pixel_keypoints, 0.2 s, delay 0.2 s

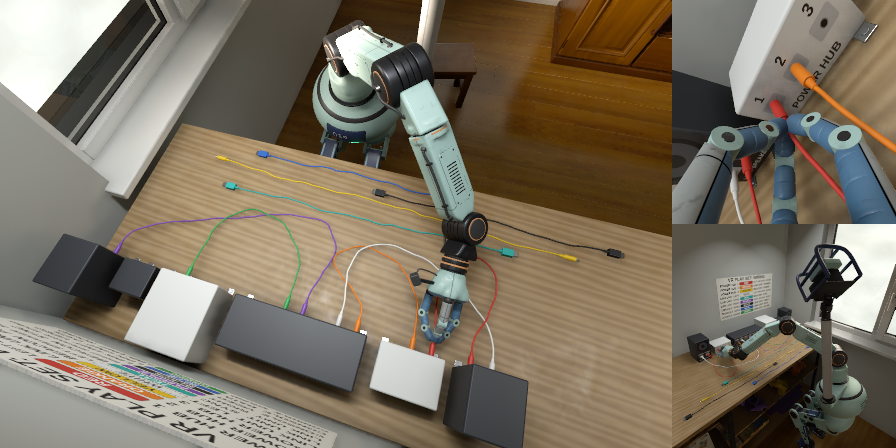R 222 250 777, -25 97 0, 17 4 98, 0, tips 0 -4 145, 9 6 147, -7 5 147. Base. Camera 1649, -6 -41 -91

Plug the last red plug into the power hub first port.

R611582492599664476597656509t500484502i509504499m488506500 B500500500
